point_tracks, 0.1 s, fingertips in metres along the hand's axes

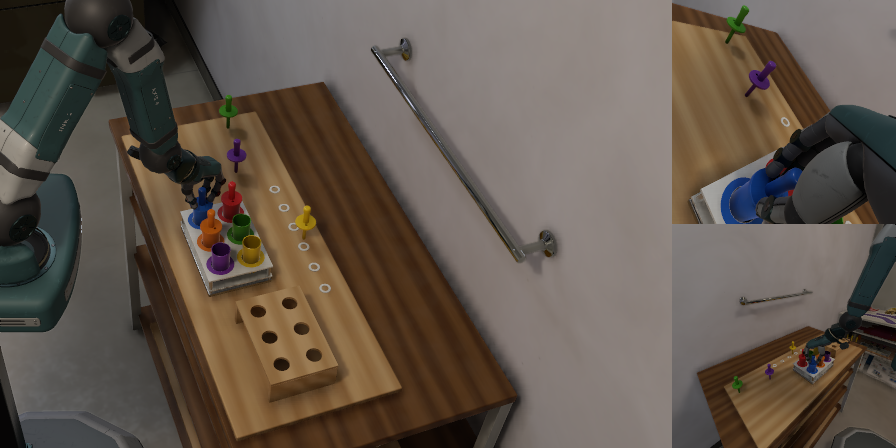R -273 -52 1918, -10 68 72, 66 -50 56, 20, tips 15 27 124, 24 60 125, 6 64 125. Base. Camera 2302, 10 -68 -72
0: (200.5, 154.0, 1.831)
1: (193.2, 202.1, 1.907)
2: (207.8, 192.7, 1.929)
3 thumb: (0.015, 0.027, 0.124)
4 index: (0.024, 0.060, 0.125)
5 middle: (0.006, 0.064, 0.125)
base: (0.000, 0.000, 0.000)

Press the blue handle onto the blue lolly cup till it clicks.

0: (201.1, 145.9, 1.820)
1: (189.9, 197.1, 1.890)
2: (212.1, 182.9, 1.924)
3 thumb: (0.015, 0.019, 0.124)
4 index: (0.023, 0.076, 0.124)
5 middle: (0.006, 0.071, 0.125)
